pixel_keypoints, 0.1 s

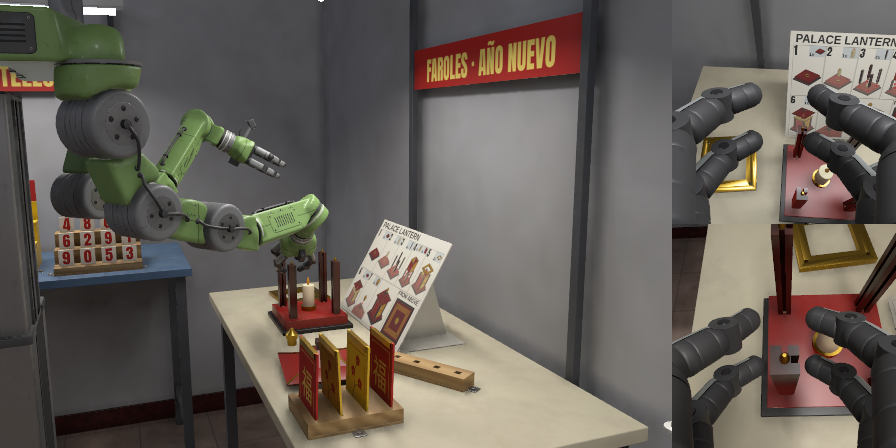R -122 105 1721, -23 52 83, 95 -7 30, 29, tips 18 -23 147, 18 22 147, -18 23 146, -18 -22 147. L -172 -160 1828, 82 43 38, 35 15 -93, 29, tips 18 22 147, 18 -22 147, -18 -23 147, -18 23 146. Base. Camera 576, -2 -99 -17

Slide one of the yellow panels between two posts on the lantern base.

R463516493445549493465547494t500500500i500500500m500500500r500499500 L404387500442417498438415502t500500500i500500499m500500500r500500500 B500500500
